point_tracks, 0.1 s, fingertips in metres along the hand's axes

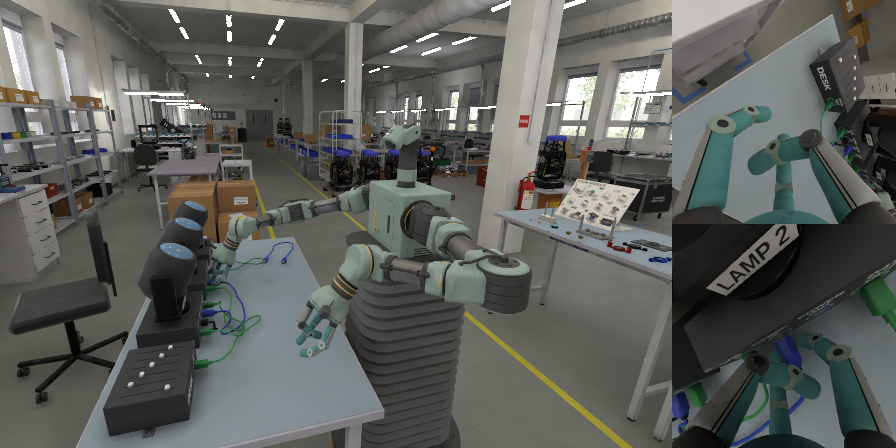R -491 218 1359, -50 86 11, 60 26 75, 33, tips 0 29 102, 18 18 151, -19 -1 150. L -84 270 783, -63 78 4, -73 -56 -40, 36, tips 0 -28 102, 22 -12 147, -21 -13 147. Base. Camera 1505, 1 -96 -29
0: (225.0, 252.4, 1.346)
1: (204.9, 277.3, 1.339)
2: (216.5, 279.1, 1.379)
3 thumb: (0.000, 0.029, 0.102)
4 index: (0.018, 0.018, 0.151)
5 middle: (-0.019, -0.001, 0.150)
10: (331.0, 300.9, 0.778)
11: (288.4, 336.1, 0.772)
12: (307.2, 346.5, 0.794)
13 thumb: (0.000, -0.028, 0.102)
14 index: (0.022, -0.012, 0.147)
15 middle: (-0.021, -0.013, 0.147)
base: (0.000, 0.000, 0.000)

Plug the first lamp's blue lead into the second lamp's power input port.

0: (226.8, 252.7, 1.350)
1: (205.3, 276.8, 1.340)
2: (218.5, 279.6, 1.382)
3 thumb: (0.000, 0.028, 0.101)
4 index: (0.019, 0.018, 0.151)
5 middle: (-0.023, 0.019, 0.149)
10: (330.9, 300.9, 0.778)
11: (288.4, 336.0, 0.772)
12: (307.2, 346.5, 0.794)
13 thumb: (0.000, -0.029, 0.102)
14 index: (0.021, -0.013, 0.147)
15 middle: (-0.022, -0.013, 0.147)
